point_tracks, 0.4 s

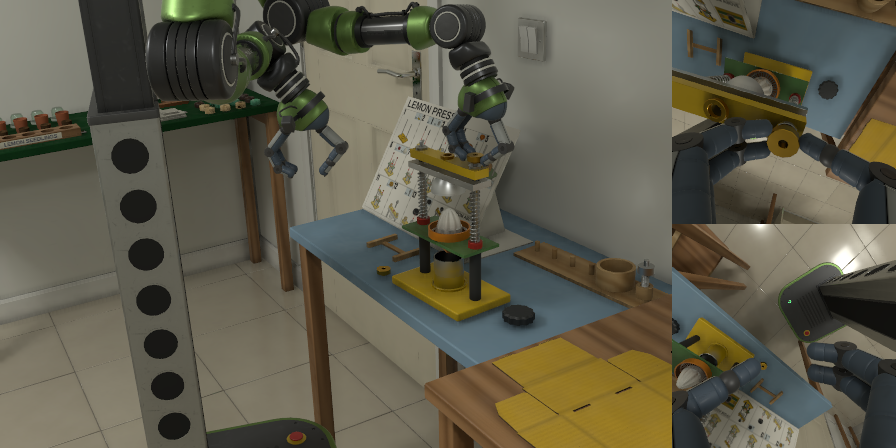R -50 -86 1453, 7 93 37, -98 -2 22, 42, tips 0 -30 130, 12 29 131, -12 29 131. L 244 -110 1437, -3 88 47, 66 37 -65, 24, tips 0 22 130, 12 -19 131, -12 -19 131. Base. Camera 732, -7 -93 -37
0: (301.6, 108.3, 1.409)
1: (323.9, 174.5, 1.446)
2: (290.2, 174.3, 1.460)
3: (0.000, -0.030, 0.130)
4: (0.012, 0.029, 0.131)
5: (-0.012, 0.029, 0.131)
10: (482.1, 95.3, 1.380)
11: (483.8, 164.7, 1.422)
12: (464.5, 156.6, 1.451)
13: (0.000, 0.022, 0.130)
14: (0.012, -0.019, 0.131)
15: (-0.012, -0.019, 0.131)
base: (0.000, 0.000, 0.000)

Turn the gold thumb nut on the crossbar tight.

0: (301.4, 108.2, 1.409)
1: (323.8, 174.4, 1.447)
2: (290.1, 174.3, 1.460)
10: (478.2, 96.1, 1.377)
11: (476.9, 163.6, 1.426)
12: (470.2, 157.4, 1.449)
13: (0.000, 0.014, 0.126)
14: (0.012, -0.015, 0.129)
15: (-0.012, -0.014, 0.129)
